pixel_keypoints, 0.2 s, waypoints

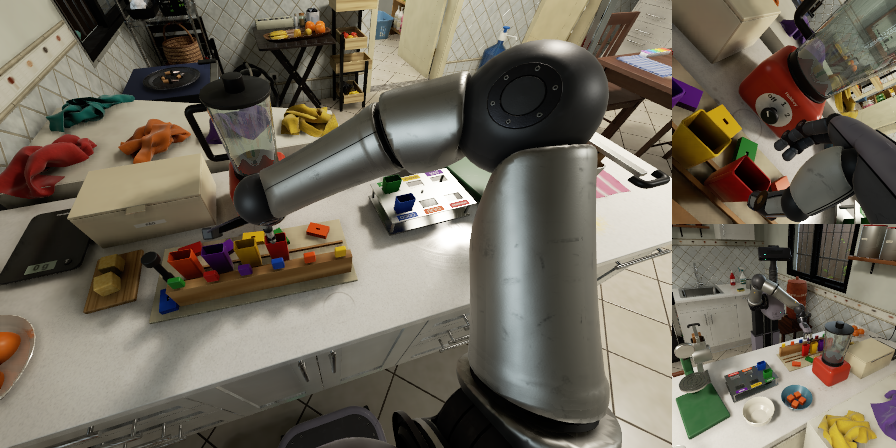R -134 7 556, 0 64 77, -22 -75 62, 44, tips 13 11 105, 20 68 105, 5 67 105, -8 34 55. Base. Head -16 50. Camera 564, 0 -64 -77

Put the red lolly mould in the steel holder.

R427460552440538542437500545t500500500i500500500m500500500r500500500 B500500500
